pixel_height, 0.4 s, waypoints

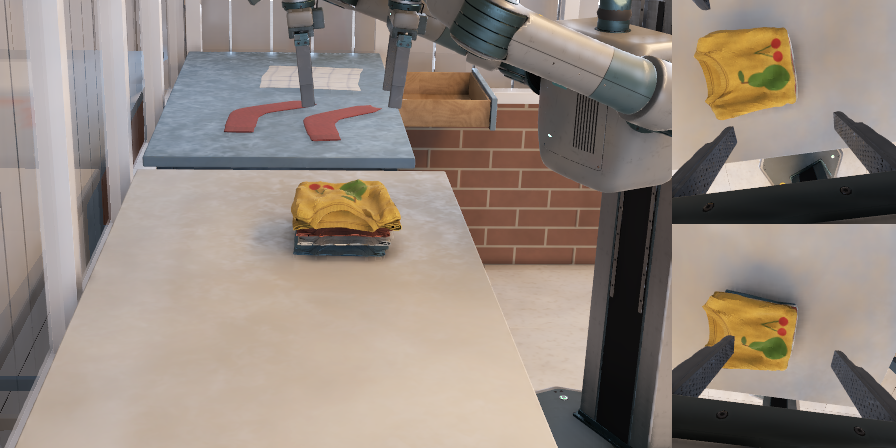R -46 517 2129, 11 99 0, -3 0 100, 128. L 119 518 2133, -10 99 0, -4 0 100, 128. Base. Camera 792, 1 35 94, 100 -2 0

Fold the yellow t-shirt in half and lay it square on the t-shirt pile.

done
